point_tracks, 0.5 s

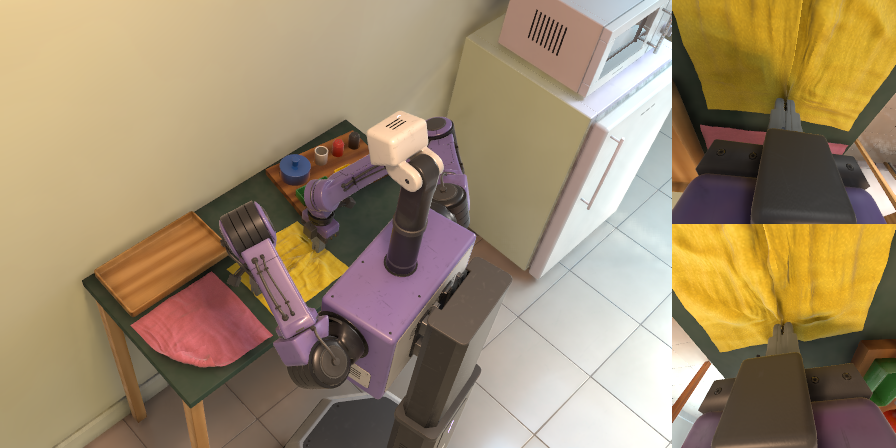R -47 59 2086, -6 62 78, -68 -60 42, 2. L -200 165 1987, -7 63 77, 68 60 -42, 3. Base. Camera 1672, 7 -63 -78
0: (319.7, 216.8, 1.993)
1: (320.4, 247.4, 2.081)
2: (314.8, 242.3, 2.091)
10: (256.8, 259.6, 1.894)
11: (259.8, 290.2, 1.982)
12: (254.1, 284.6, 1.992)
base: (0.000, 0.000, 0.000)

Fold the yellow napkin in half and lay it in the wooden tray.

0: (316.0, 194.7, 1.926)
1: (316.4, 227.1, 2.015)
2: (311.3, 222.5, 2.024)
10: (251.0, 237.3, 1.829)
11: (254.8, 269.9, 1.917)
12: (248.6, 263.8, 1.927)
